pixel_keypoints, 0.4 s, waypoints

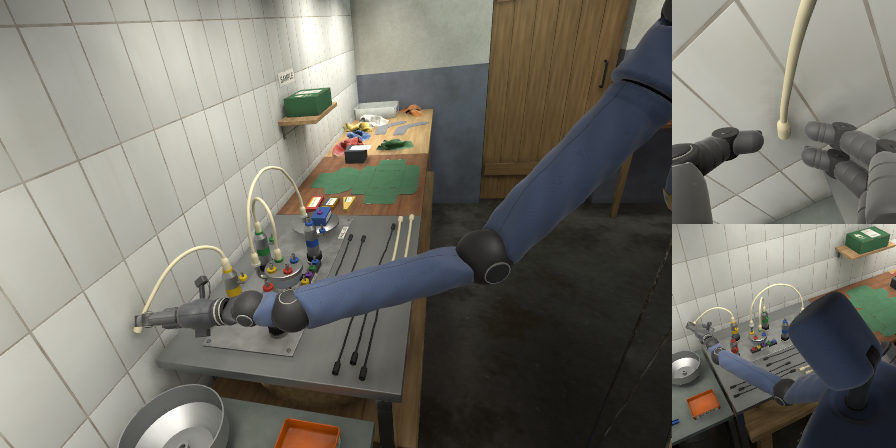R -430 228 879, -93 17 31, 34 17 92, 41, tips 0 -33 159, 15 31 160, -15 30 160. Base. Camera 701, -12 -88 -47

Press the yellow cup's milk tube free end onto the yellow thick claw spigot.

R350643515302644522318640509t500506499i500494498m500496499 B500500500
